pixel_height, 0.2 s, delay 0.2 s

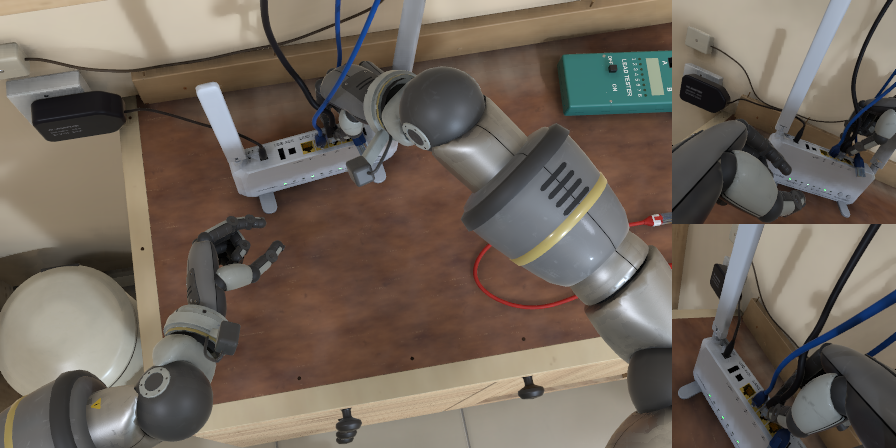R -2 807 355, -13 99 -6, -61 -3 79, 0, tips 12 32 104, 13 48 106, 5 38 52, -9 36 47, -18 35 43. L -76 822 237, 73 42 54, 59 0 -81, 10, tips 12 -24 105, 13 -55 106, 5 -36 62, -8 -34 55, -18 -32 50. Camera 916, 0 96 29, 100 0 0

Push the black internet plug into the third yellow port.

R335127107500500500500t506533481i508465478m500500501r500500500l501499500 L264235093500500500500t500500500i500499500m500500500l500500500
